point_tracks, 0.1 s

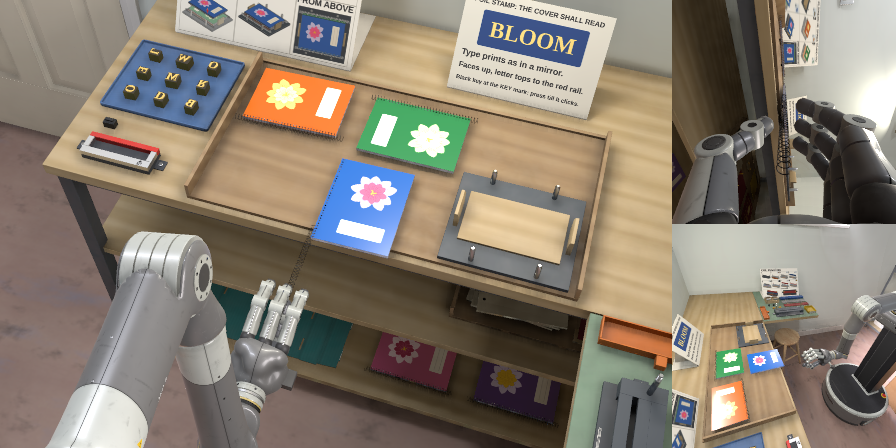R -92 138 1489, 28 -77 56, 10 -56 -82, 28, tips 0 -27 176, 30 24 178, 0 25 178, -30 25 178. Base. Camera 1303, -1 -59 -81
0: (259.8, 360.4, 1.422)
1: (282.1, 307.8, 1.509)
2: (283.3, 294.6, 1.470)
3: (0.000, -0.027, 0.176)
4: (0.030, 0.024, 0.178)
5: (0.000, 0.025, 0.178)
6: (-0.030, 0.025, 0.178)
base: (0.000, 0.000, 0.000)

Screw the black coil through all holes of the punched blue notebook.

0: (259.2, 360.7, 1.422)
1: (287.9, 309.5, 1.506)
2: (277.6, 293.9, 1.473)
5: (0.000, 0.024, 0.178)
